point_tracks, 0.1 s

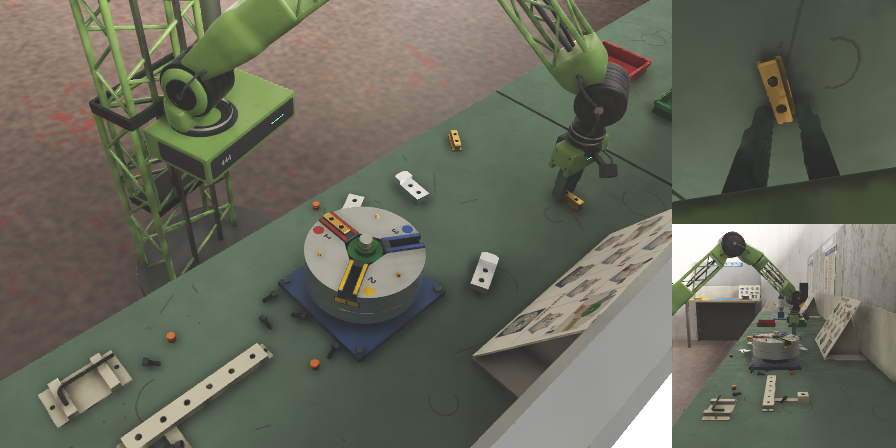R 469 -62 1229, -2 69 72, -81 41 -42, 25. Base. Camera 838, 2 -70 -72
0: (579.5, 147.5, 1.143)
1: (568.1, 188.8, 1.239)
2: (554.0, 197.2, 1.220)
base: (0.000, 0.000, 0.000)

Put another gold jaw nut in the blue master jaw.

0: (578.9, 149.1, 1.146)
1: (567.7, 190.2, 1.241)
2: (553.6, 198.6, 1.223)
